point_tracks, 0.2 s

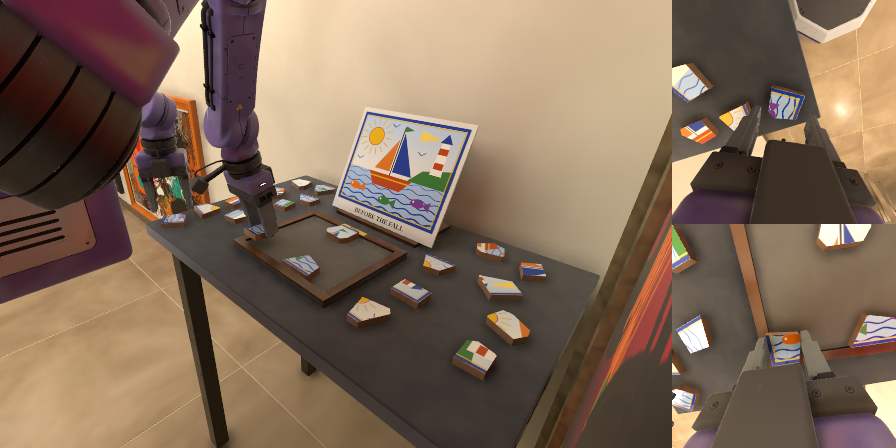R -149 1 742, 15 81 57, 70 32 -64, 47. L -378 -46 837, -1 90 44, -97 10 -23, 64. Base. Camera 1179, 2 -90 -44
0: (245.1, 171.0, 0.673)
1: (252.8, 218.3, 0.763)
2: (271.6, 228.8, 0.721)
10: (160.4, 151.8, 0.784)
11: (151.2, 204.7, 0.827)
12: (190.3, 201.4, 0.847)
base: (0.000, 0.000, 0.000)

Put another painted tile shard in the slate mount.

0: (246.2, 171.0, 0.674)
1: (254.8, 218.7, 0.761)
2: (271.7, 228.3, 0.723)
10: (161.5, 153.1, 0.786)
11: (151.6, 205.7, 0.829)
12: (190.6, 202.8, 0.849)
base: (0.000, 0.000, 0.001)
